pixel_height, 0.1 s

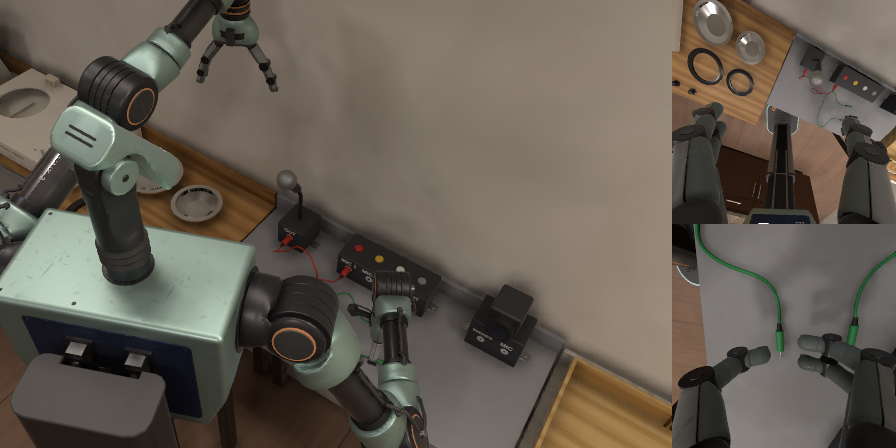R 183 1285 808, -1 100 0, 31 0 95, 26, tips 0 -22 130, 12 21 131, -12 21 131. L -147 793 1126, 0 100 0, 98 0 -17, 126, tips 0 75 145, 12 -74 147, -12 -74 147. Base. Camera 1327, 5 73 68, 100 -7 0

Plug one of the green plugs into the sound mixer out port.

R376349040499500500499t500500500i500500500m500500500 L237078535 B500500500
